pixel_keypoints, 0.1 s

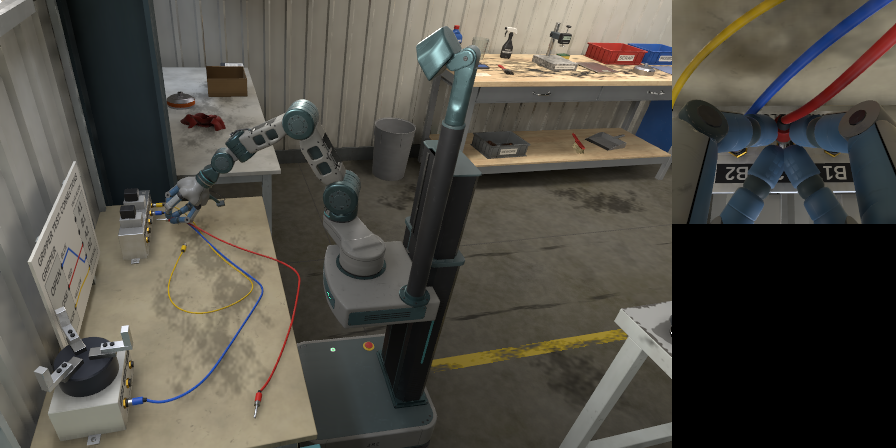R -540 -28 1505, -72 66 23, -28 3 -96, 10, tips 0 -19 156, 18 0 155, 0 10 152, -10 0 152. Base. Camera 928, 7 -83 -56

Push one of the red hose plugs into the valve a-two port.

R359450499337486496332487502t500510496i485500493m500493497r507500497 B500500500
